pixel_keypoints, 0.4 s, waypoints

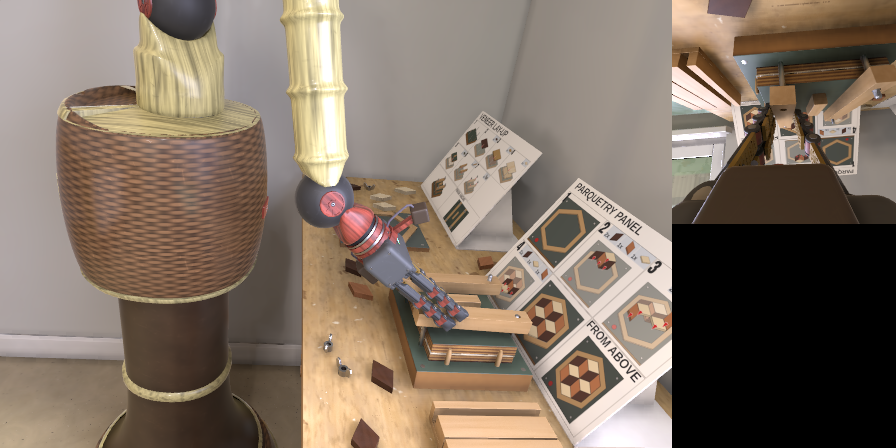R 177 133 781, 70 61 38, -6 -48 88, 29. Base. Camera 556, 10 -90 -43

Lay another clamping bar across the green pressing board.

R559566506608636522606624490 B500499500
